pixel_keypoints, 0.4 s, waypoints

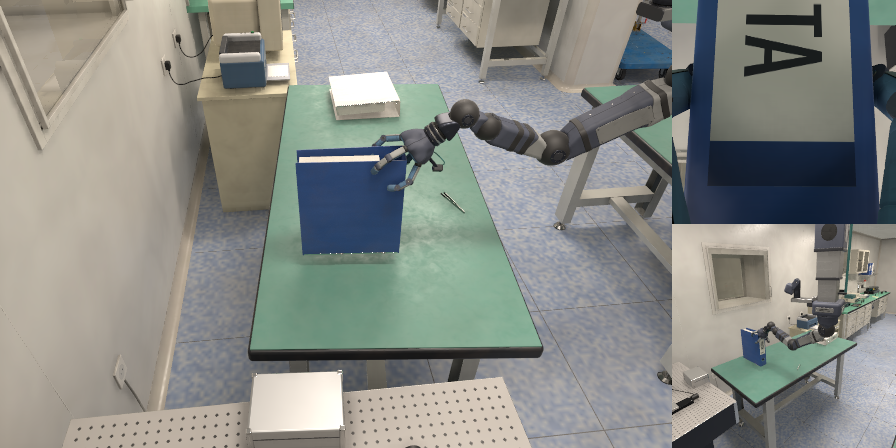R 124 -145 1326, -77 50 38, -42 3 -91, 98, tips 0 -61 146, 54 6 146, 5 53 147, -52 -7 146. Base. Camera 1049, 0 -77 -64

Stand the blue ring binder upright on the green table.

R582378499550417493538413503t502530497i458471485m472460485r542529484 B536535492
